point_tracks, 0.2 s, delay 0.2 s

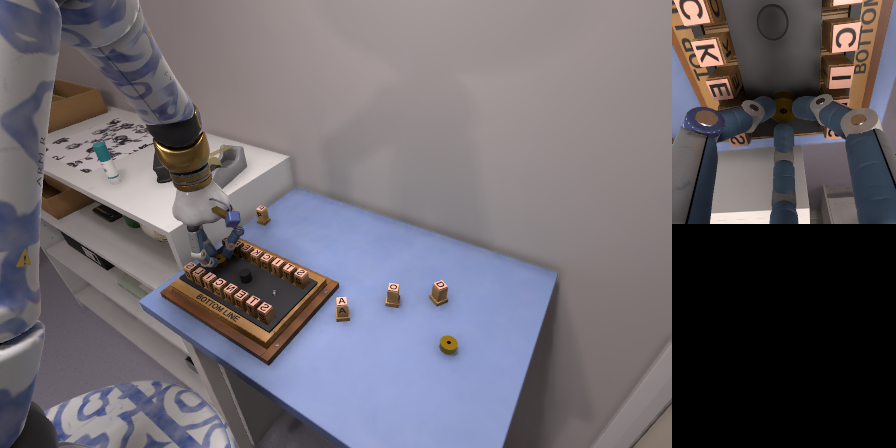R -217 54 697, 6 80 59, -94 24 -24, 17, tips 0 -16 147, 14 9 147, -14 8 146. Base. Camera 510, -6 -80 -60
0: (198.0, 197.1, 0.626)
1: (225.9, 250.0, 0.701)
2: (205.5, 255.2, 0.693)
3: (0.000, -0.016, 0.147)
4: (0.014, 0.009, 0.147)
5: (-0.014, 0.008, 0.146)
base: (0.000, 0.000, 0.000)

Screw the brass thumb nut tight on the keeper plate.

0: (198.8, 199.8, 0.629)
1: (225.9, 255.6, 0.697)
2: (207.2, 253.9, 0.704)
3: (0.000, -0.017, 0.147)
4: (0.015, 0.009, 0.147)
5: (-0.014, 0.008, 0.147)
base: (0.000, 0.000, 0.001)
